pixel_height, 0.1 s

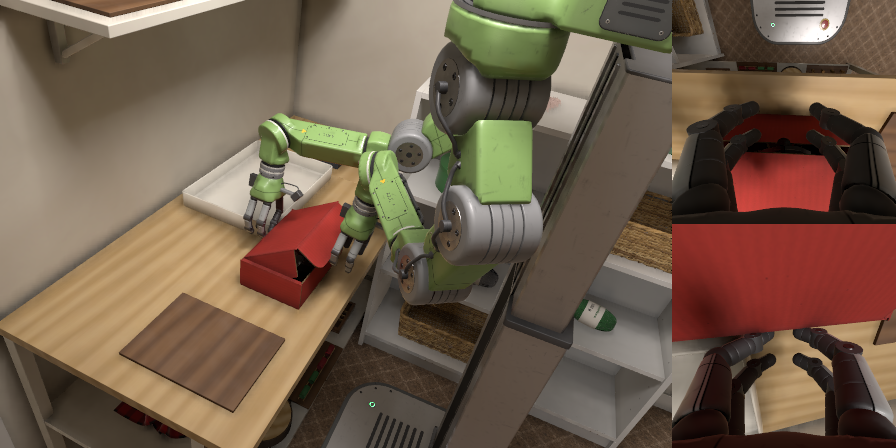R -91 777 1011, -10 98 -18, -41 -21 -89, 20, tips 18 -18 146, 18 18 146, -18 18 146, -18 -18 147. L 124 749 905, -11 99 9, -42 3 -91, 55, tips 19 36 146, 18 -36 146, -18 -36 147, -18 36 147. Base. Camera 854, 8 59 81, 99 -13 0

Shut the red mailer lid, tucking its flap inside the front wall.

R262228077499500499501t501499501i500500500m500500500r500500500 L338252101500499498501t500500500i500500500m500500500r500500500 B500500500
